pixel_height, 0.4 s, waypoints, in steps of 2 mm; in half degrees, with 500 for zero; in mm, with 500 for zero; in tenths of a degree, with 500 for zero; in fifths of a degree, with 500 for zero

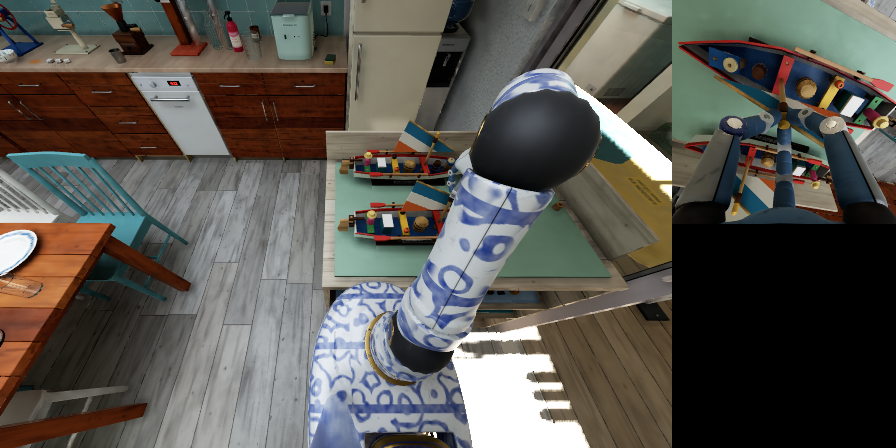R 357 506 443, 0 100 0, -99 0 17, 8, tips 0 -12 146, 10 6 146, -11 7 146. Base. Head 0 57. Camera 1593, 0 84 55, 100 0 0

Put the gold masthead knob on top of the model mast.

R455192542500500500492t500508496i489496494m510493494 B500500500
